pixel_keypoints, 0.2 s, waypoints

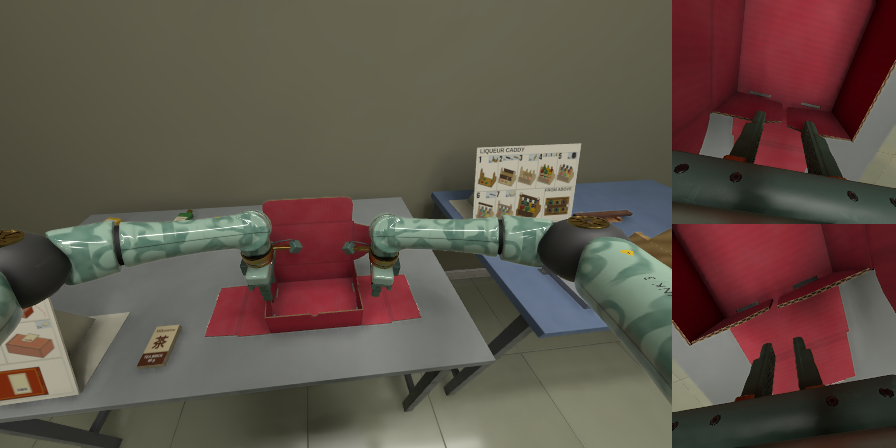R 109 176 622, -2 76 65, 7 -65 76, 23. L -177 170 597, -1 76 65, 9 65 -76, 43. Base. Camera 603, 0 -76 -65

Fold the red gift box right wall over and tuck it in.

R562552503553598517555589487 L424552512431613504435580514 B500500500
